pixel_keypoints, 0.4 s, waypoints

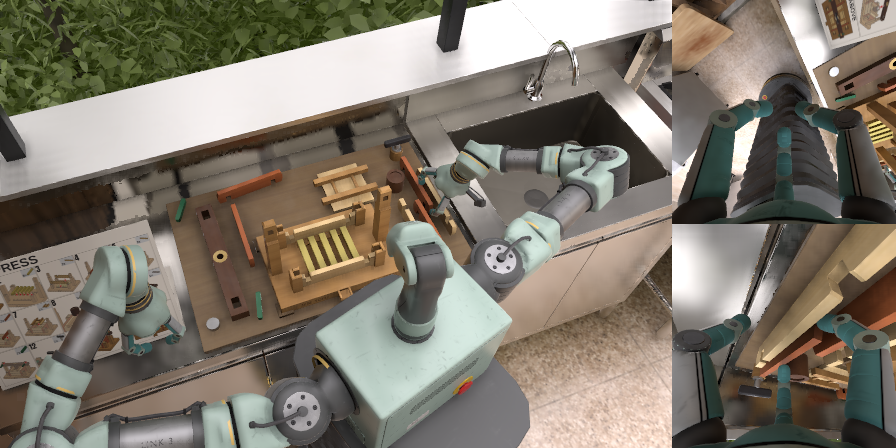R 270 -80 1637, -24 30 92, -92 22 -32, 84, tips 0 -50 147, 43 25 147, -43 25 147. L -332 208 1127, 0 57 82, -35 -77 54, 31, tips 0 23 147, 20 -12 147, -21 -12 146. Base. Camera 1352, 0 -57 -82

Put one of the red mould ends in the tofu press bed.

R619418484618436486582449484t500500500i499500500m500500500 L304621500i500500500m500500500 B500500500
